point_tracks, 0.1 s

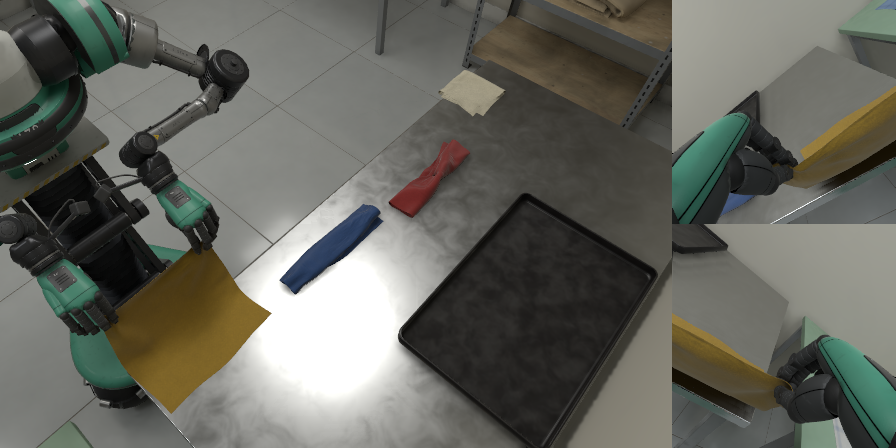R -426 174 960, 20 70 69, 71 38 -59, 0, tips 16 47 121, 21 57 126, 4 53 124, -12 50 121, -27 52 110. L -280 46 1053, 18 71 68, -71 -39 59, 0, tips 12 -44 124, 22 -49 125, 5 -52 127, -13 -47 122, -28 -48 109. Base. Camera 1042, 0 -57 -82
0: (70.8, 276.0, 0.878)
1: (103.7, 314.0, 0.966)
2: (108.5, 319.2, 0.954)
3: (0.016, 0.047, 0.121)
4: (0.021, 0.057, 0.126)
5: (0.004, 0.053, 0.124)
6: (-0.012, 0.050, 0.121)
7: (-0.027, 0.052, 0.110)
10: (174.7, 202.1, 0.972)
11: (195.2, 243.4, 1.059)
12: (200.6, 247.4, 1.048)
13: (0.012, -0.044, 0.124)
14: (0.022, -0.049, 0.125)
15: (0.005, -0.052, 0.127)
16: (-0.013, -0.047, 0.122)
17: (-0.028, -0.048, 0.109)
base: (0.000, 0.000, 0.000)

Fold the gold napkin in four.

0: (73.6, 278.6, 0.881)
1: (105.2, 315.8, 0.971)
2: (110.1, 321.2, 0.959)
3: (0.018, 0.065, 0.112)
4: (0.020, 0.041, 0.119)
5: (0.005, 0.049, 0.122)
6: (-0.012, 0.051, 0.121)
7: (-0.027, 0.053, 0.110)
10: (176.0, 204.4, 0.976)
11: (195.9, 245.0, 1.065)
12: (201.3, 249.1, 1.053)
13: (0.019, -0.072, 0.111)
14: (0.019, -0.033, 0.118)
15: (0.005, -0.041, 0.121)
